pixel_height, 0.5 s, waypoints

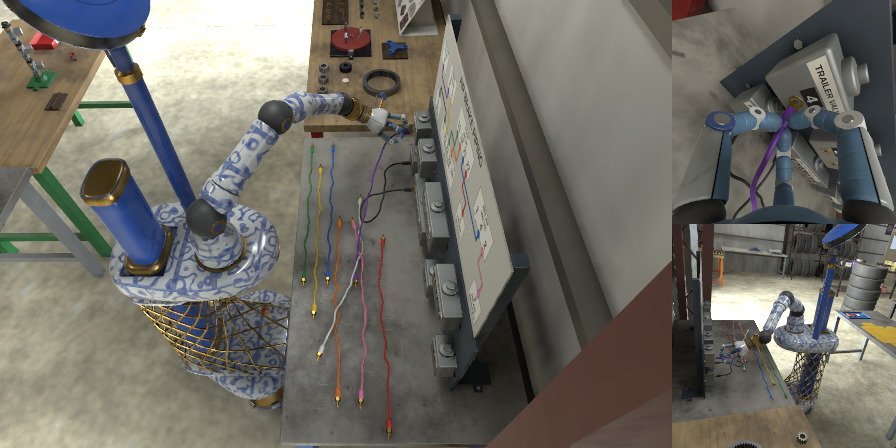R 208 1097 1196, 87 48 -6, 19 -45 -88, 9, tips 0 -11 133, 12 7 133, -11 6 133. Base. Camera 1305, -2 81 59, 100 3 0

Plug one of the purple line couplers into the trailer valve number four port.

R406131212500500500491t500506497i492495495m508496495 B500500500
